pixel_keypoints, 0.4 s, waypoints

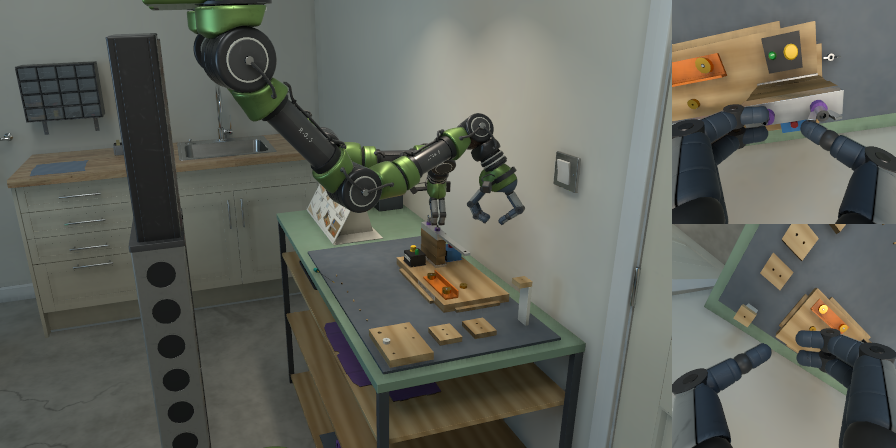R 395 -3 1457, -1 93 37, -87 -19 46, 24, tips 0 -21 129, 12 20 130, -12 20 131. L 309 -3 1807, 3 94 34, -1 -34 94, 31, tips 0 25 130, 12 -23 130, -12 -23 131. Base. Camera 778, -3 -94 -34

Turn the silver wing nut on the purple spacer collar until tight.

R660429500665499498644494501t500500500i500500500m500501500 L591442500589494498591501503t500497499i500500500m500500500 B500500500
